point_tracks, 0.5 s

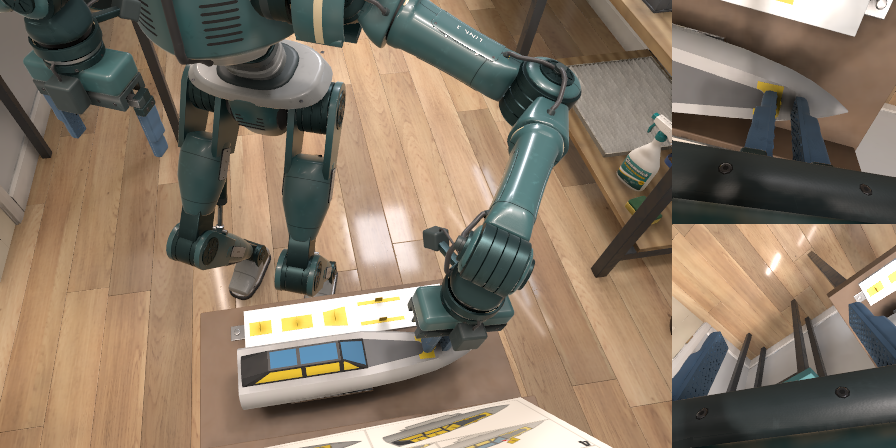R -280 -113 648, 1 58 82, 96 23 -18, 110. L 137 159 687, -12 59 80, 98 -5 19, 15. Base. Camera 743, -1 -58 -82
0: (75.2, 55.0, 0.550)
1: (71.6, 124.8, 0.659)
2: (161.3, 144.9, 0.636)
10: (465.4, 299.1, 0.591)
11: (448.3, 339.4, 0.690)
12: (423.9, 341.7, 0.683)
base: (0.000, 0.000, 0.000)

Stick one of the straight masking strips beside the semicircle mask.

0: (75.3, 55.5, 0.549)
1: (71.6, 125.2, 0.659)
2: (161.4, 145.3, 0.636)
10: (466.3, 283.8, 0.574)
11: (449.0, 326.2, 0.674)
12: (425.1, 331.9, 0.665)
